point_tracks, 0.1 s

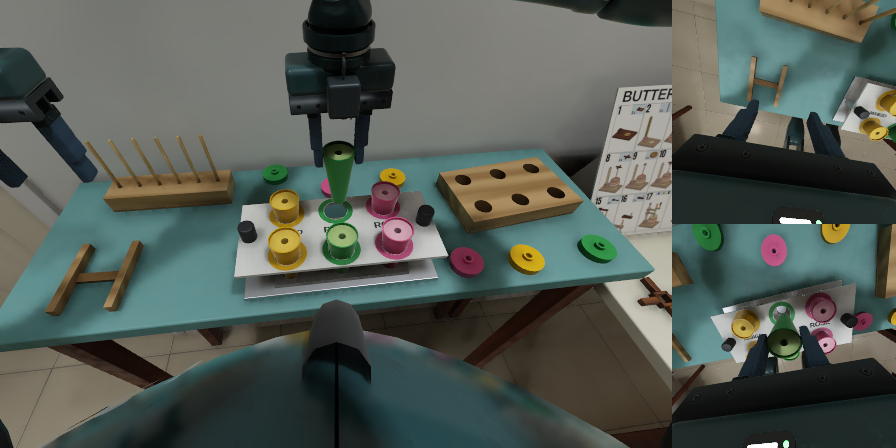R 4 -93 396, 0 65 76, 99 -10 8, 43. L -328 -60 338, -1 64 77, 99 -8 8, 68. Base. Head 0 50. Camera 418, 0 -64 -77
0: (337.8, 57.2, 0.305)
1: (314.2, 155.4, 0.394)
2: (360.8, 151.5, 0.399)
10: (-59.5, 58.4, 0.246)
11: (88.2, 168.1, 0.341)
12: (5.6, 173.5, 0.334)
base: (0.000, 0.000, 0.000)
head: (0.002, 0.873)

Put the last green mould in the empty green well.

0: (334.3, 69.8, 0.313)
1: (313.4, 162.9, 0.402)
2: (355.6, 159.5, 0.407)
10: (-59.2, 58.2, 0.246)
11: (88.4, 167.9, 0.341)
12: (5.8, 173.4, 0.334)
